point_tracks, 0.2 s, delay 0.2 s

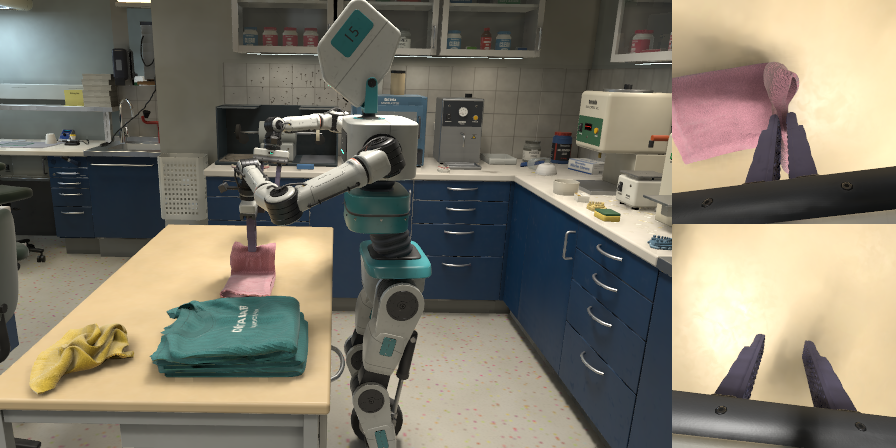R -257 -112 2074, -10 99 2, -99 -10 -1, 49. L -266 73 1766, -1 92 38, 1 -38 92, 8. Base. Camera 1442, 2 -96 -26
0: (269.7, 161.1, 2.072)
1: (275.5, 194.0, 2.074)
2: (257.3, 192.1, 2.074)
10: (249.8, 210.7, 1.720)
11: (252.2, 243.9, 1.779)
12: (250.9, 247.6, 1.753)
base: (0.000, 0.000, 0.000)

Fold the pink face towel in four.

0: (269.7, 161.2, 2.072)
1: (275.5, 194.0, 2.074)
2: (257.3, 192.1, 2.074)
10: (248.4, 212.0, 1.690)
11: (251.1, 245.0, 1.753)
12: (250.1, 248.6, 1.731)
